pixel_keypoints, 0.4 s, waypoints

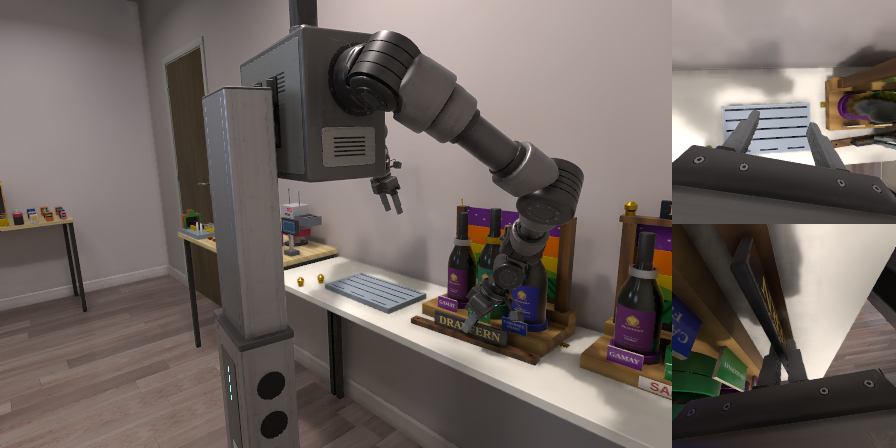R 361 280 1117, -31 80 52, -72 16 -68, 10. L 202 -53 1446, 35 88 32, 42 16 -89, 66. Base. Camera 542, -4 -98 -19

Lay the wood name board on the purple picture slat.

R652601498632645496628649501 L545430500 B500500500
